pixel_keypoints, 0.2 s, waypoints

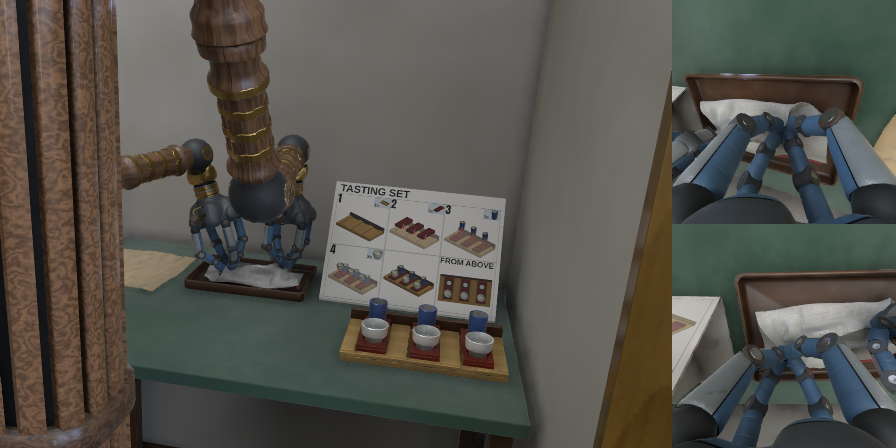R -124 94 1613, -7 96 28, -58 -27 77, 0, tips 0 -4 177, 13 -1 169, 4 16 175, -11 6 178. L -271 100 1601, 24 95 22, -80 32 -51, 8, tips 0 18 175, 14 0 177, 4 -10 173, -4 4 181. Base. Camera 617, 6 -96 -28

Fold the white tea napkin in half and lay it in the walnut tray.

R454489506453557508450556505t500525482i486501491m496469478r538494469 L380491505390559506397555503t500482488i466499474m496526480r545496465 B500500500
